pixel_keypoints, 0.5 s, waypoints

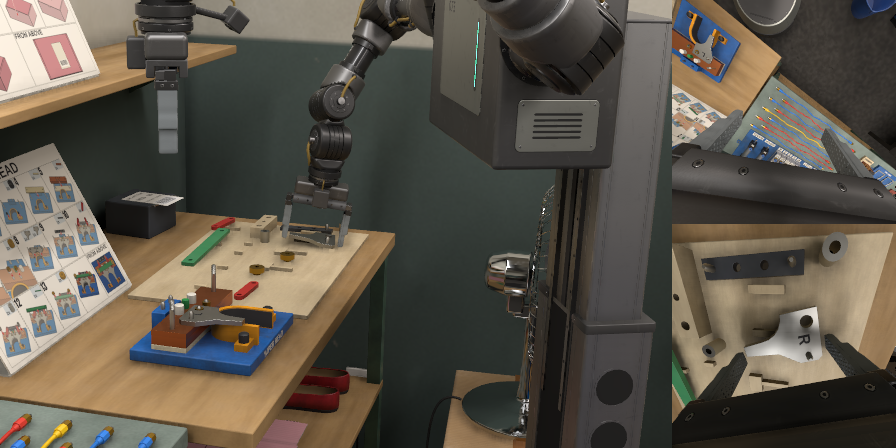R -49 25 2183, -18 93 31, 98 17 6, 108. L -201 -109 1229, -3 96 28, 16 28 -95, 110. Base. Camera 665, 3 -96 -28

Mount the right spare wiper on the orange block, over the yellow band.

R486437500452510500501523500 L330210500 B500500500
